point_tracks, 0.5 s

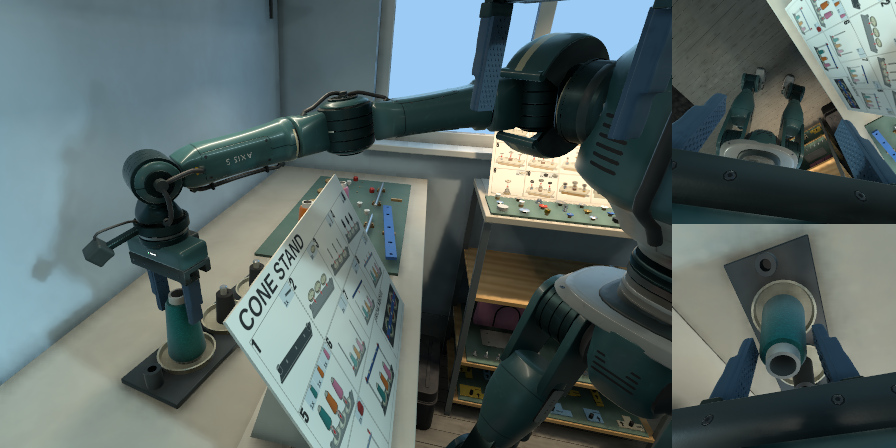R -238 127 585, -2 90 44, -88 -22 42, 55. L 159 -90 294, -3 91 42, -46 -39 80, 110. Base. Camera 1295, 3 -91 -42
0: (164.3, 236.6, 0.532)
1: (196.3, 314.4, 0.569)
2: (161.2, 298.9, 0.601)
10: (592.9, -91.1, 0.243)
11: (479.0, 95.0, 0.346)
12: (636.2, 120.2, 0.242)
base: (0.000, 0.000, 0.000)

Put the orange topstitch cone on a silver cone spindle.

0: (166.0, 213.9, 0.528)
1: (200.4, 294.7, 0.562)
2: (160.7, 278.4, 0.598)
10: (593.0, -91.2, 0.243)
11: (479.1, 95.0, 0.346)
12: (636.4, 120.2, 0.242)
